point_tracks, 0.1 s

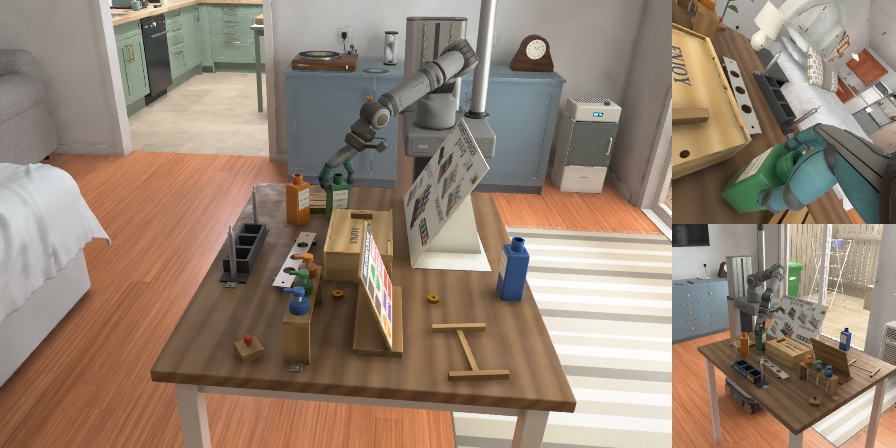R 4 -100 1499, -2 90 44, -94 14 -31, 47, tips 13 9 104, 17 68 105, 4 68 105. Base. Camera 692, 1 -90 -44
0: (337.3, 143.5, 1.446)
1: (348.1, 184.6, 1.509)
2: (324.9, 187.4, 1.488)
3: (0.013, 0.009, 0.104)
4: (0.017, 0.068, 0.105)
5: (0.004, 0.068, 0.105)
base: (0.000, 0.000, 0.000)

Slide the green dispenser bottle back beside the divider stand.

0: (342.1, 142.7, 1.453)
1: (350.1, 183.9, 1.514)
2: (332.2, 186.2, 1.498)
3: (0.013, 0.026, 0.103)
4: (0.017, 0.059, 0.104)
5: (0.003, 0.063, 0.104)
base: (0.000, 0.000, 0.001)
